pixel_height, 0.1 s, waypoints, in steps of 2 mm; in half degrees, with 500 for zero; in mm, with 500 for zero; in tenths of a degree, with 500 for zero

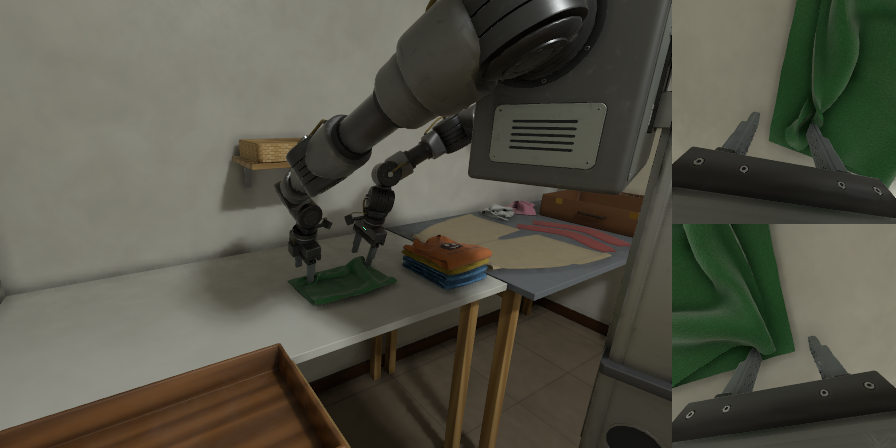R 86 438 1074, -24 96 17, -53 -27 81, 66. L -93 437 953, -6 96 29, 52 27 -81, 66. Base. Camera 1234, 0 29 96, 100 0 0

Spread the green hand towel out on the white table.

R361253401 L304268401500500500501 B500500501
